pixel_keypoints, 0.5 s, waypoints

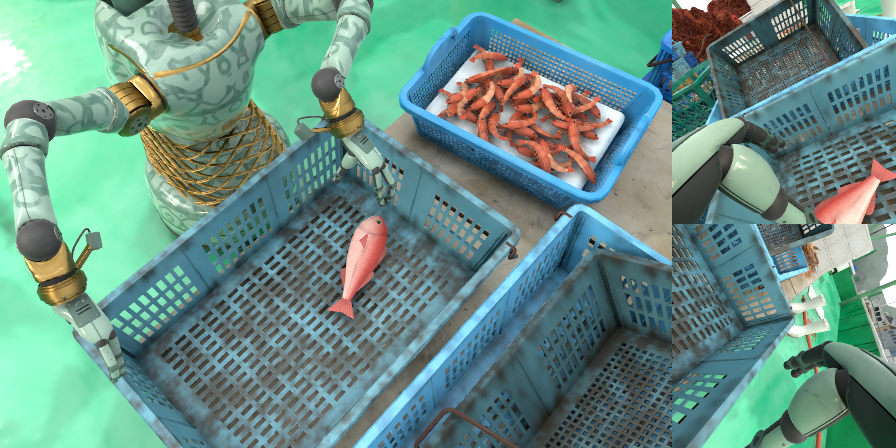R -360 193 904, -20 68 71, 72 59 -37, 81, tips 13 -10 103, 18 89 104, 3 90 105. L 45 -62 1080, -11 70 70, -87 -41 27, 81, tips 13 11 103, 17 -86 105, 3 -90 105. Camera 1409, -3 -51 -86

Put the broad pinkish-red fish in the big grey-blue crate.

done
